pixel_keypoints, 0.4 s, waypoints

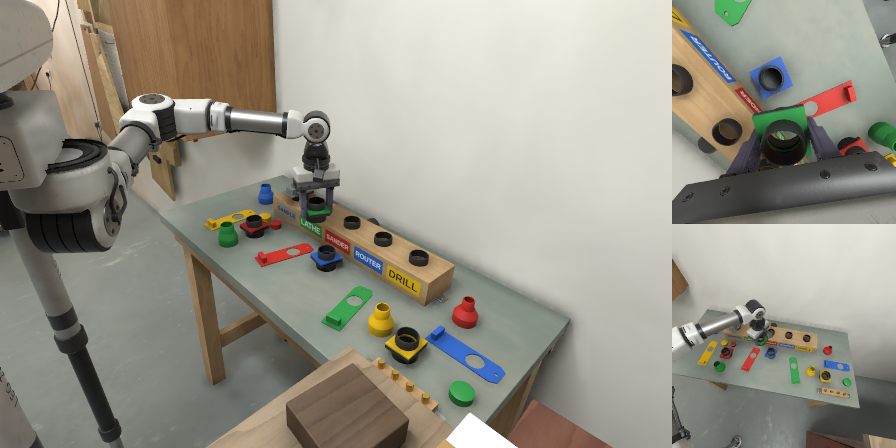R -52 -35 1081, -3 88 48, -94 14 -30, 57. Base. Camera 640, 3 -87 -49

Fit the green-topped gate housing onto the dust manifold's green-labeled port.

R486396591495450592477460582
